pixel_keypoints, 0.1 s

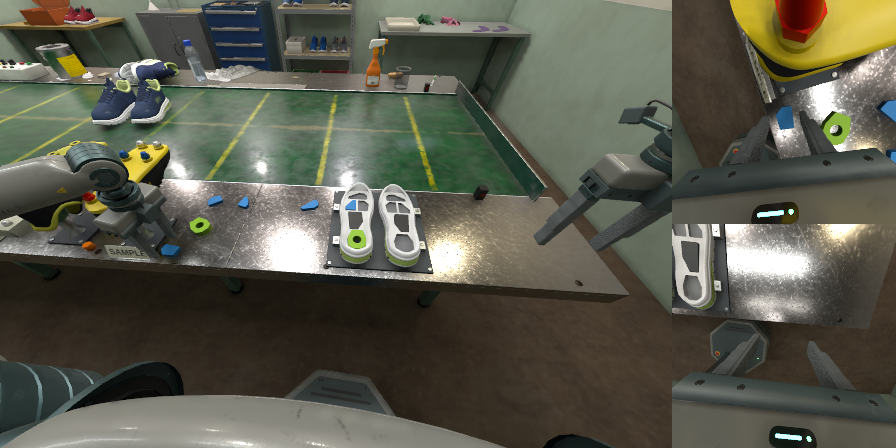R 442 30 422, 0 65 76, 99 11 -9, 88. L -479 55 617, -14 62 77, 21 -74 64, 57. Base. Head 8 49. Camera 548, 0 -65 -76

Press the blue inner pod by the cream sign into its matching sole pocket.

R796450500 L308494528340518523321552525 B500500500 E500500
